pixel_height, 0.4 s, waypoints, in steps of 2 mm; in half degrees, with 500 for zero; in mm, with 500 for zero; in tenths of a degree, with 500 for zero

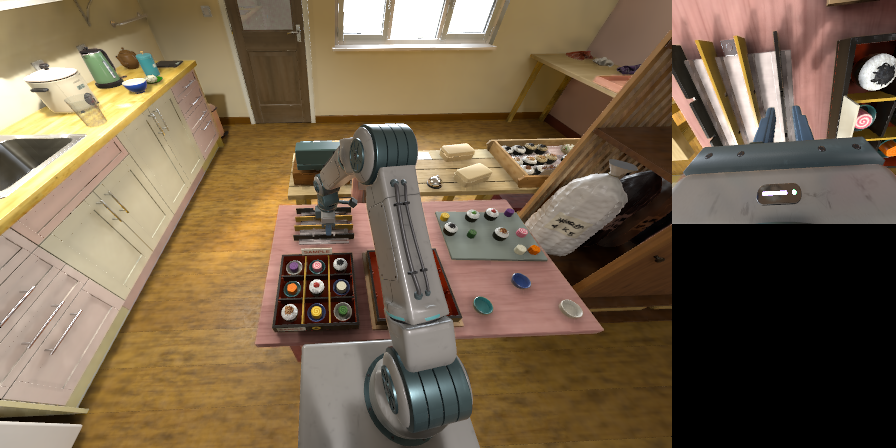R -28 697 592, 0 100 0, 3 0 -100, 24. Base. Camera 1570, 0 75 66, 100 0 0

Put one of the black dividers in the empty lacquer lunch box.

R329234419 B500500500
